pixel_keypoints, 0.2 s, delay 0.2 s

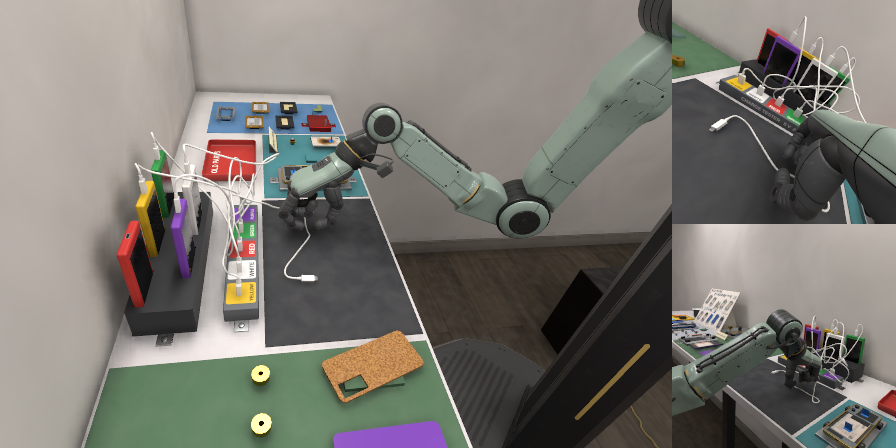R -57 11 819, -13 86 49, -98 -2 -22, 8, tips 22 37 128, 23 76 131, 8 52 89, -14 49 78. Base. Camera 532, 9 -79 -61

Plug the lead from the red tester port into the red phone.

R472422431476503441466507435t500500500i500500500m500500500r500499501 B500500500
